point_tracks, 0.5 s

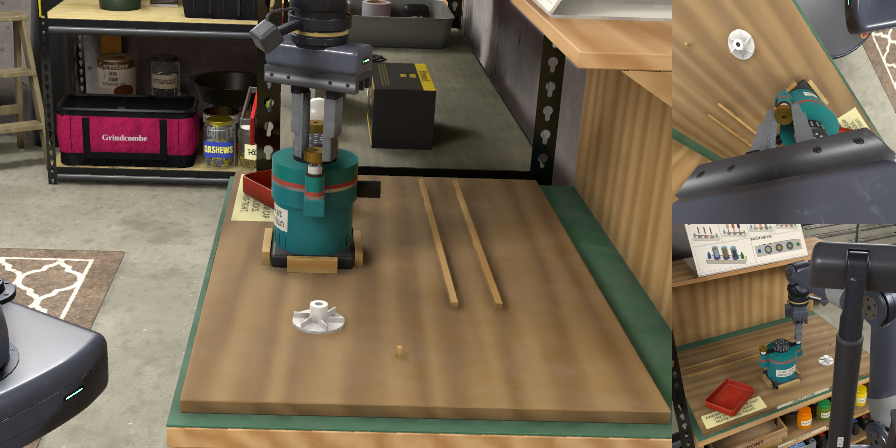R -23 -87 1231, -4 94 35, -91 -18 37, 24. Camera 525, 3 -94 -35
0: (318.4, 41.4, 1.189)
1: (332.4, 149.5, 1.223)
2: (297.2, 143.6, 1.239)

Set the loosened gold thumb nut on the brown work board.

0: (318.8, 40.9, 1.190)
1: (327.4, 144.4, 1.240)
2: (301.6, 147.8, 1.222)
